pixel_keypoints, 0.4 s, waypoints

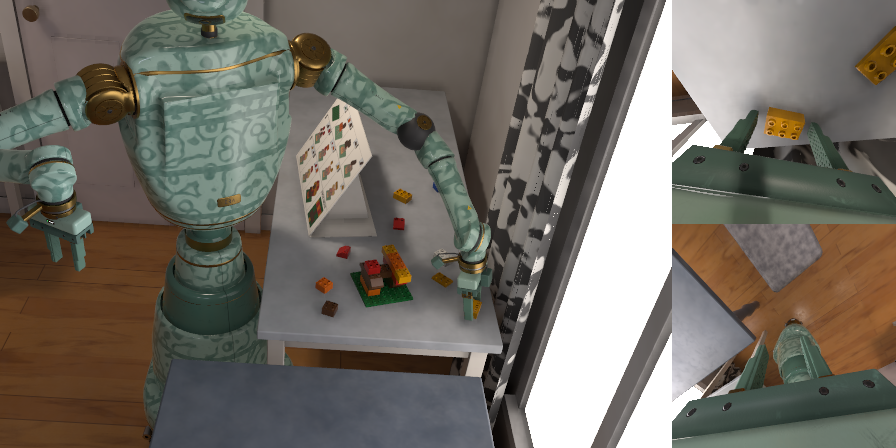R -522 68 1442, -7 80 60, -91 -30 29, 45. L 342 203 1851, 11 84 54, 39 -53 75, 69. Base. Camera 1265, 7 -80 -60

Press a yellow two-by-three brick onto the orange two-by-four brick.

R224476500 L634563501639605501630637501 B500500500
